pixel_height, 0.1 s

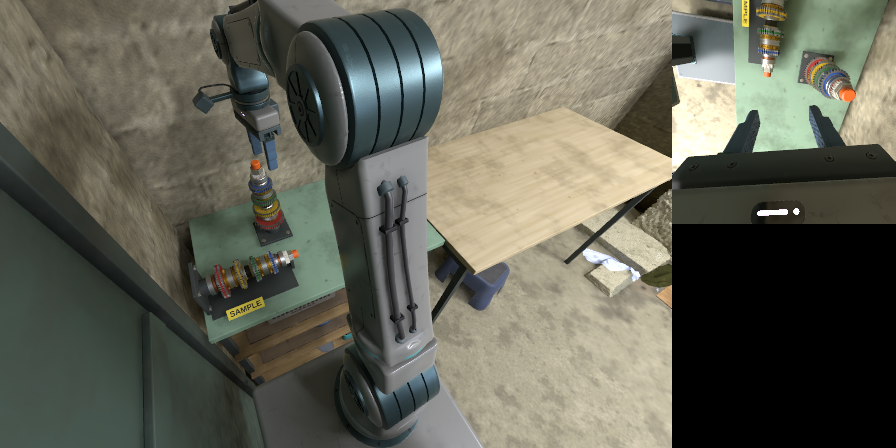R -158 371 521, -1 100 0, -61 -1 79, 59. Camera 745, 0 75 66, 100 0 0

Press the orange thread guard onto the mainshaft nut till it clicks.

done
